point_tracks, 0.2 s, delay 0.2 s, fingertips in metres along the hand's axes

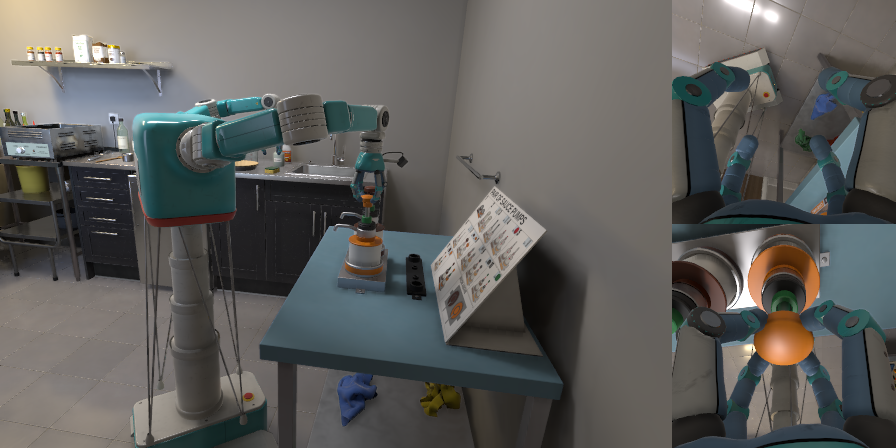R 90 -74 1092, -4 96 29, -88 11 -46, 36, tips 0 -25 122, 25 0 122, 0 24 122, -24 0 122. L -291 -327 1763, -4 95 30, 54 -23 81, 70, tips 0 42 123, 41 0 123, 0 -41 123, -42 0 123. Base. Camera 500, 4 -95 -29
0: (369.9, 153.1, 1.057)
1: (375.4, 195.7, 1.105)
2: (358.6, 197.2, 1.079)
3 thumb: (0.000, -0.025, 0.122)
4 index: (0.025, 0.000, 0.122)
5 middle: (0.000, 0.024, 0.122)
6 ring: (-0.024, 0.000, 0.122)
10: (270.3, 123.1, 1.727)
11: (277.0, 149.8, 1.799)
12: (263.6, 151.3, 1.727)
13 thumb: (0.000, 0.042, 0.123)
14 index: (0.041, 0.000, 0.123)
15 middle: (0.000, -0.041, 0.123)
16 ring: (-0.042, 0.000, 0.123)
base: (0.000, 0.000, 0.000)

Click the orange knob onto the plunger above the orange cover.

0: (370.1, 153.5, 1.057)
1: (376.9, 196.0, 1.108)
2: (356.8, 197.6, 1.076)
3 thumb: (0.000, -0.033, 0.122)
4 index: (0.032, 0.000, 0.122)
5 middle: (0.000, 0.032, 0.123)
6 ring: (-0.032, 0.000, 0.122)
10: (270.4, 123.2, 1.728)
11: (277.1, 149.8, 1.800)
12: (263.7, 151.4, 1.727)
13 thumb: (0.000, 0.041, 0.123)
15 middle: (0.000, -0.042, 0.123)
